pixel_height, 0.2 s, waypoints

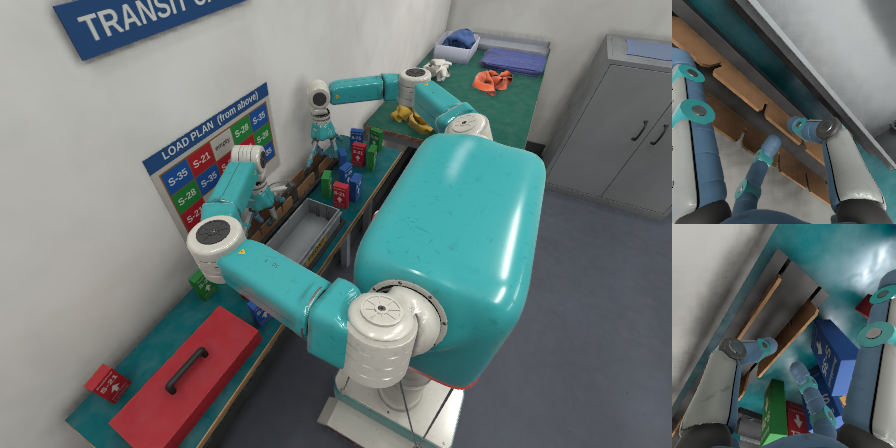R -48 670 972, 6 100 -3, 81 -7 -58, 22, tips 0 -18 123, 95 0 110, 0 18 123, -95 0 110. L -216 680 660, 1 100 0, 88 -1 -47, 14, tips 0 13 123, 92 0 112, 0 -14 124, -97 0 108. Base. Camera 744, -1 73 69, 100 2 0

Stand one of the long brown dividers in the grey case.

R325153074500500500499t500501500i502500498m500501500r498500498 L264223055500500500490t500495500i504500496m500506500r500500500 B500500500
